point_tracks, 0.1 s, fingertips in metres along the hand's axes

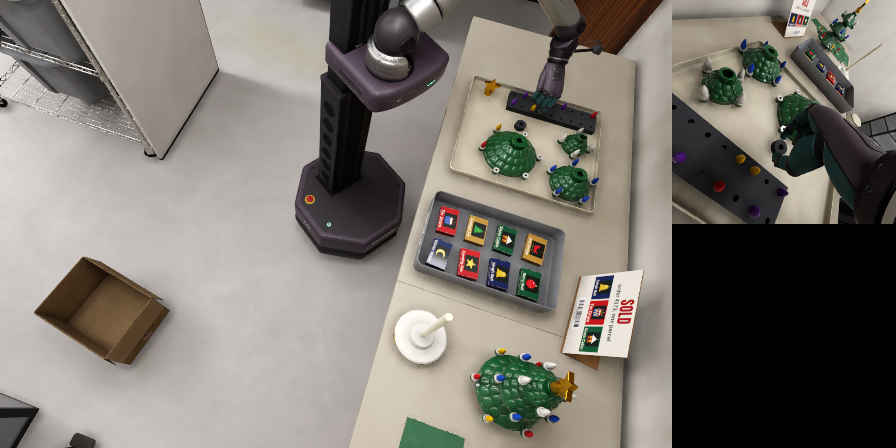R 671 -388 1332, -6 41 91, -16 89 -42, 13, tips 14 27 124, 15 67 125, 7 43 73, -10 40 66, -21 39 59. Base. Camera 1953, 5 -41 -91
0: (560.9, 77.2, 1.223)
1: (540.0, 100.5, 1.338)
2: (540.6, 108.2, 1.325)
3 thumb: (0.014, 0.027, 0.124)
4 index: (0.015, 0.067, 0.125)
5 middle: (0.007, 0.043, 0.073)
6 ring: (-0.010, 0.040, 0.066)
7 little: (-0.021, 0.039, 0.059)
base: (0.000, 0.000, 0.000)

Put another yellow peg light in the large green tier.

0: (566.1, 78.3, 1.263)
1: (545.5, 100.7, 1.379)
2: (546.1, 108.2, 1.366)
3 thumb: (0.015, 0.026, 0.124)
5 middle: (0.006, 0.044, 0.075)
6 ring: (-0.010, 0.041, 0.065)
7 little: (-0.022, 0.039, 0.060)
